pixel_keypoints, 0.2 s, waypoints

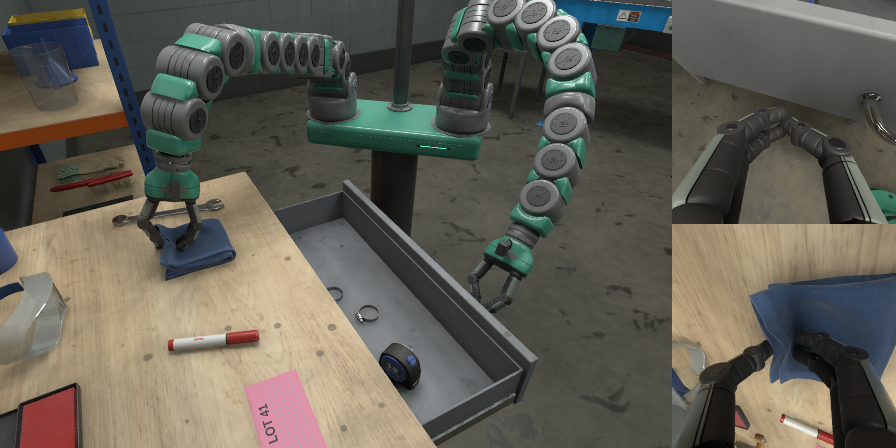R -312 32 822, -19 90 40, 90 -1 44, 19, tips 0 -18 145, 12 19 146, -12 17 147. L 288 164 877, -51 86 4, -66 -43 61, 0, tips 0 5 145, 12 -4 146, -12 -5 146. Camera 694, -3 -81 -59

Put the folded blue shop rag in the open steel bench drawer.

R337431497322520496348520500t500496500i500504500m500505500 L672544500t500498499i500501499m500502499
